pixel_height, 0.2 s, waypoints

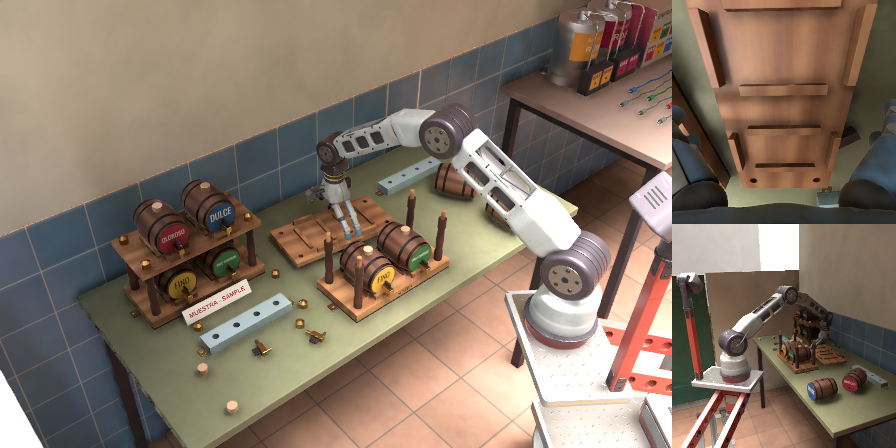R 1 1269 1592, 0 100 0, -54 0 84, 126, tips 18 -101 127, 18 102 129, -18 100 130, -18 -101 129. Base. Camera 1329, 0 63 78, 100 0 0

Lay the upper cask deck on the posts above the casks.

R333220058t500500501i500500500m500502499r500498499 B500500500
